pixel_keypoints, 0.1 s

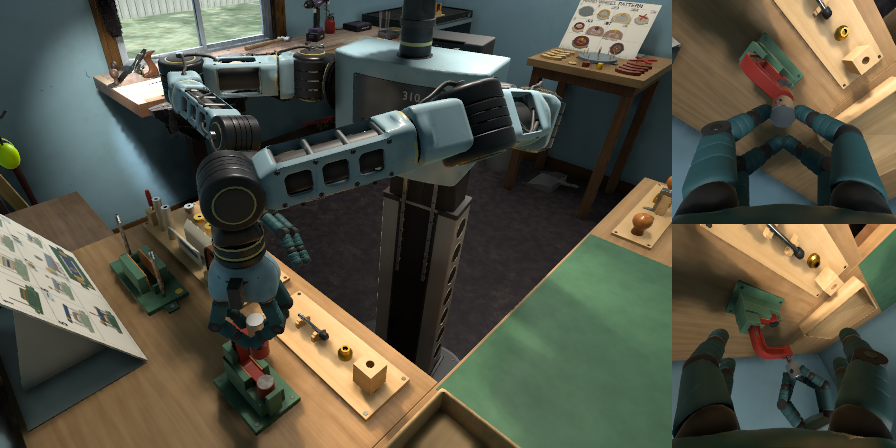R -118 68 712, 22 97 -5, 93 -23 -29, 112, tips 19 -66 131, 19 66 131, -19 66 131, -19 -66 131. L -111 145 589, 1 82 57, 100 2 -4, 20, tips 18 17 130, 19 -19 131, -19 -6 126, -19 5 126. Base. Camera 657, 0 -82 -57

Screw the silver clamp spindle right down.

R412454500t500500500i500500500m500500500r500500500 L402555500422661496406654504t500483493i500529487m500514493r500486492 B500500500
